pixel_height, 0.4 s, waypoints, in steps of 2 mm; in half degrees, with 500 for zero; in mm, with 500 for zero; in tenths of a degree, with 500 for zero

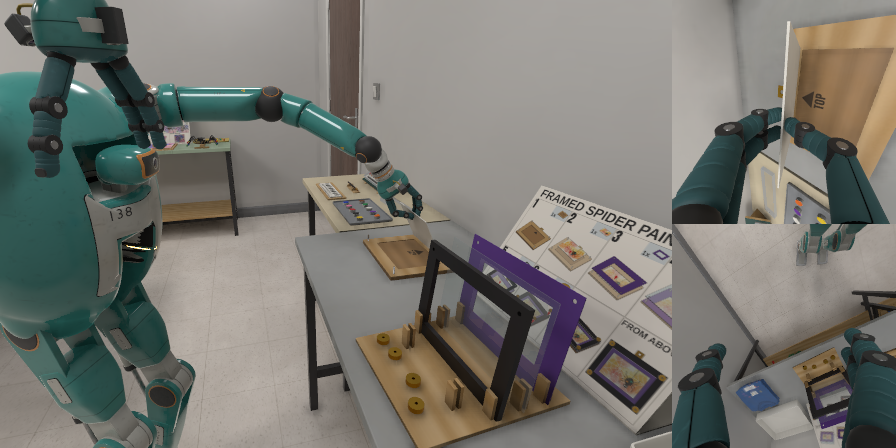R -252 69 409, 0 100 0, 18 0 98, 126, tips 0 -75 146, 12 74 147, -12 74 147. L 219 366 1006, 58 80 13, -78 59 -20, 0, tips 0 8 144, 12 -7 147, -12 -7 146. Base. Camera 1264, 0 37 93, 100 1 0

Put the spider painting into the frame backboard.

R106147597i500500500m500500500 L411219439500500500500t500499500i500504498m500503499 B501500500
